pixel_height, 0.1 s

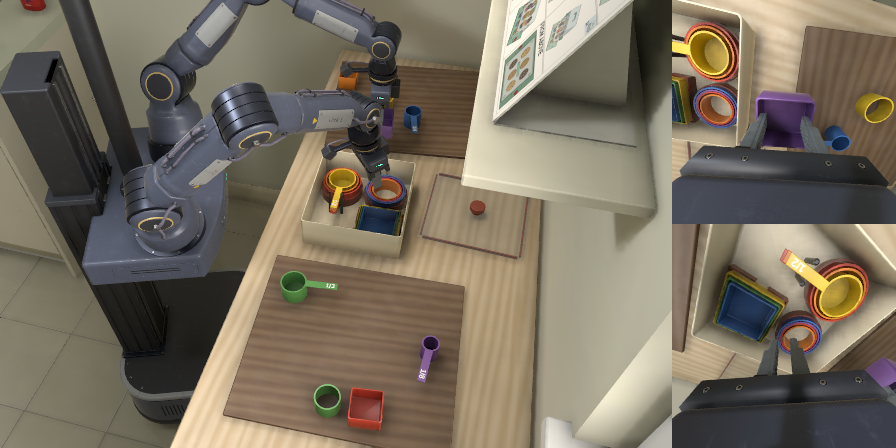R 92 1019 1011, 19 98 9, -41 0 91, 16. L 112 1001 1214, 0 100 0, 11 0 99, 48. Base. Camera 1143, 0 76 65, 100 0 0

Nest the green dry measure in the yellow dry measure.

R362191124498492504500 L378128141500502500503 B500500500
